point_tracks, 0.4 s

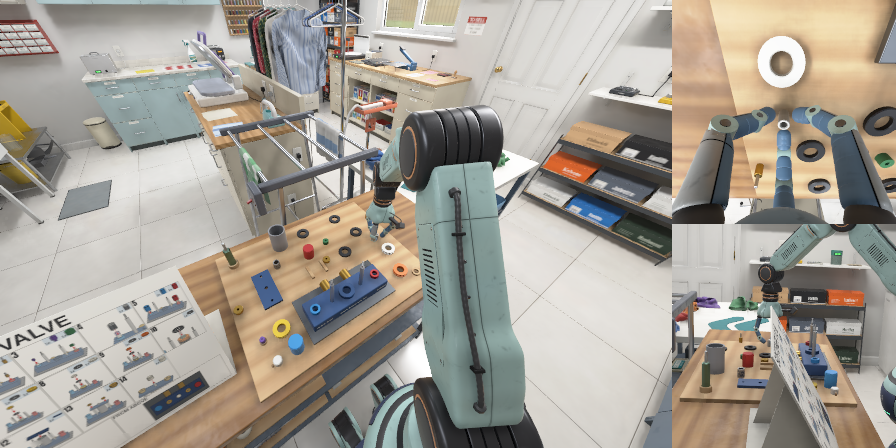R 149 38 819, 1 72 69, -100 4 -3, 24, tips 0 -20 147, 17 10 146, -17 10 146. Base. Camera 634, 0 -72 -69
0: (380.1, 208.2, 0.736)
1: (381.6, 233.2, 0.820)
2: (369.8, 233.7, 0.818)
3: (0.000, -0.020, 0.147)
4: (0.017, 0.010, 0.146)
5: (-0.017, 0.010, 0.146)
base: (0.000, 0.000, 0.000)

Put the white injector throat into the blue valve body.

0: (380.1, 208.1, 0.737)
1: (380.3, 233.2, 0.820)
2: (371.2, 233.6, 0.819)
3: (0.000, -0.014, 0.146)
4: (0.013, 0.008, 0.146)
5: (-0.013, 0.008, 0.146)
